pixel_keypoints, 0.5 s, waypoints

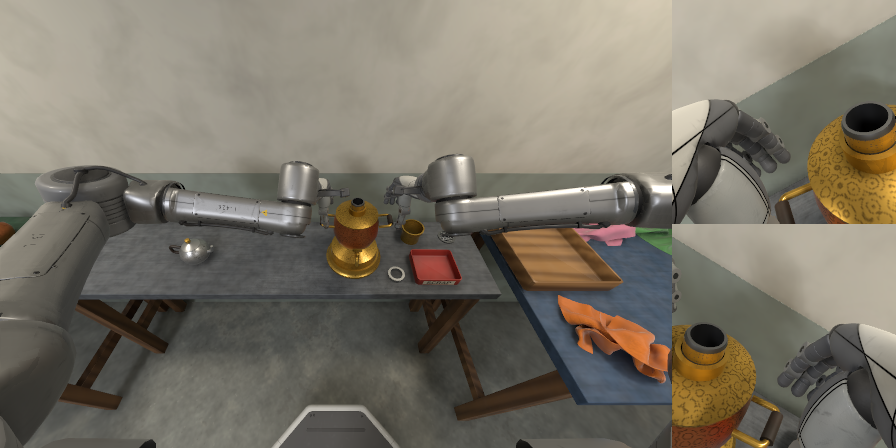R 158 -34 650, -16 65 75, -5 -76 65, 76, tips 11 5 134, 25 97 136, 7 97 135, -11 97 131. L -24 -36 683, 16 63 76, 1 77 -64, 75, tips 11 -6 134, 25 -97 136, 7 -97 136, -11 -97 131. Base. Head 0 46. Camera 684, 0 -69 -72

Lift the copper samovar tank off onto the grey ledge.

R565433559552501552547462553t500500500i500500500m500500500r500500500 L482433500491501496491462504t500501499i500500500m500501500r500500500 B500500500
